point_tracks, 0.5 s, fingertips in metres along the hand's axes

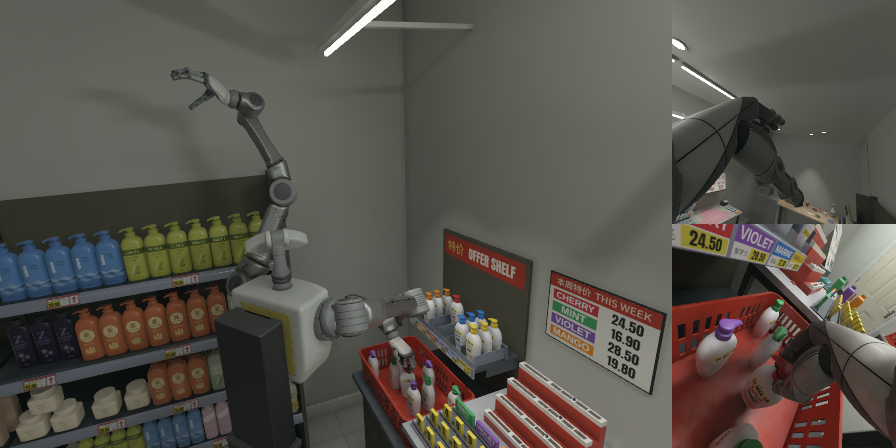R 332 671 1603, 12 98 17, 54 9 -84, 18, tips 16 33 134, 26 66 135, 7 67 135, -11 44 64. L -523 -461 1191, -96 26 -5, 11 58 81, 104, tips 9 10 133, 25 -112 135, 6 -113 135, -11 -113 131. Base. Camera 1855, -7 -97 -25
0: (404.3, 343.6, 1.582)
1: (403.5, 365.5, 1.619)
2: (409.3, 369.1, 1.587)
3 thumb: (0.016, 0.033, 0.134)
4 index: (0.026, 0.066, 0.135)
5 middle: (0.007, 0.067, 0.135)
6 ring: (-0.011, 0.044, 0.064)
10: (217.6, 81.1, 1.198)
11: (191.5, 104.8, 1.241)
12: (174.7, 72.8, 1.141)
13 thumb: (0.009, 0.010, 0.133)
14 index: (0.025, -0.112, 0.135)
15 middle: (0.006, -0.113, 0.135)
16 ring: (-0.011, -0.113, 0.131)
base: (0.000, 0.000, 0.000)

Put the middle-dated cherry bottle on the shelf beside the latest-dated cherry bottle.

0: (404.6, 341.1, 1.579)
1: (405.0, 363.7, 1.610)
2: (408.6, 365.8, 1.591)
3 thumb: (0.018, 0.055, 0.126)
4 index: (0.024, 0.055, 0.131)
5 middle: (0.006, 0.056, 0.130)
6 ring: (-0.011, 0.046, 0.060)
10: (217.7, 81.2, 1.198)
11: (191.7, 104.8, 1.242)
12: (174.9, 72.9, 1.142)
